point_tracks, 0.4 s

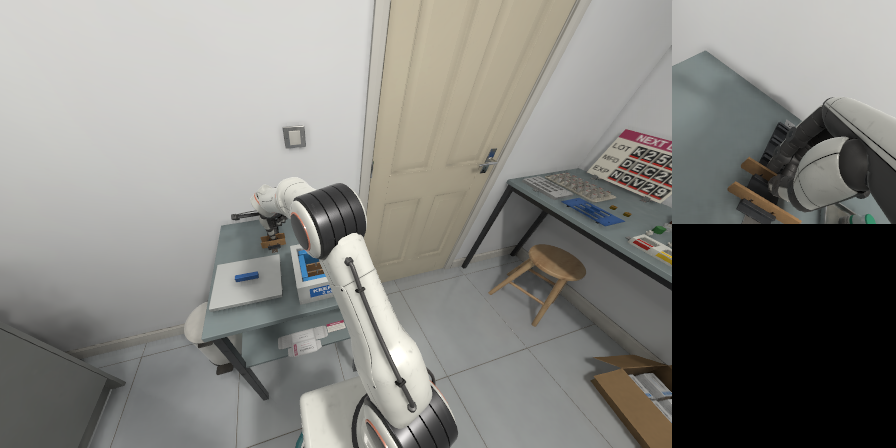R -274 42 969, -1 76 65, -27 -63 73, 0, tips 21 56 177, 34 76 178, 9 77 178, -14 57 94, -30 55 84. Base. Camera 709, 0 -76 -65
0: (266.2, 210.7, 0.891)
1: (271.7, 234.3, 0.961)
2: (271.4, 231.3, 0.976)
3: (0.021, 0.056, 0.177)
4: (0.034, 0.076, 0.178)
5: (0.009, 0.077, 0.178)
6: (-0.014, 0.057, 0.094)
7: (-0.030, 0.055, 0.084)
base: (0.000, 0.000, 0.000)

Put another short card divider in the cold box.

0: (266.1, 209.7, 0.887)
1: (271.6, 233.5, 0.958)
2: (271.3, 230.4, 0.972)
3: (0.022, 0.069, 0.173)
4: (0.032, 0.069, 0.176)
5: (0.008, 0.072, 0.176)
6: (-0.014, 0.057, 0.086)
7: (-0.029, 0.057, 0.079)
